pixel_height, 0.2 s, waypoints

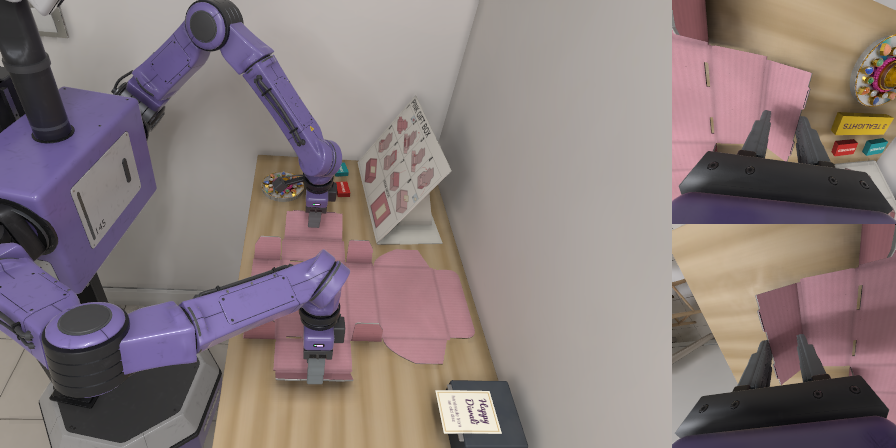R 35 778 445, 2 98 -20, -4 20 98, 37. L 19 779 862, -1 98 20, -4 -20 98, 37. Base. Camera 840, 6 68 73, 100 -10 0

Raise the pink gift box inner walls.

R313377042514500501498 L313215051486500499498 B500500500
